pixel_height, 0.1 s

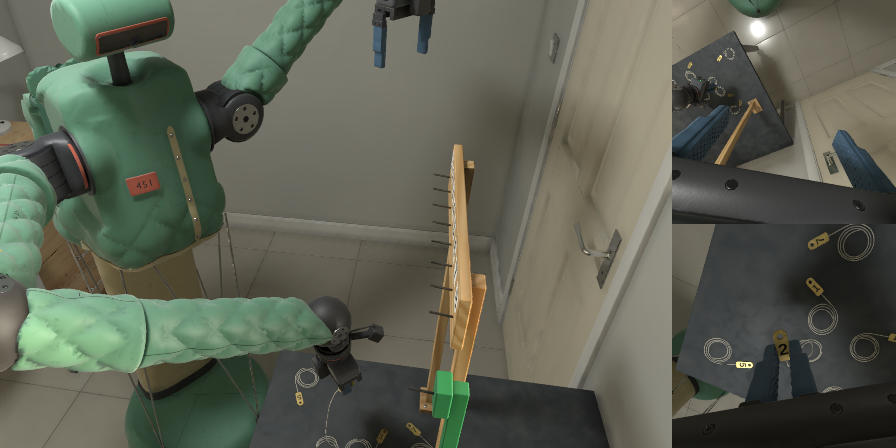R 7 867 637, 14 99 9, 46 2 -89, 13. L 123 308 969, 0 100 0, 74 0 67, 110. Camera 1013, -1 59 81, 100 1 0

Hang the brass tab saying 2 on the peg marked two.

R346369189511506485487 L401052705500500500500
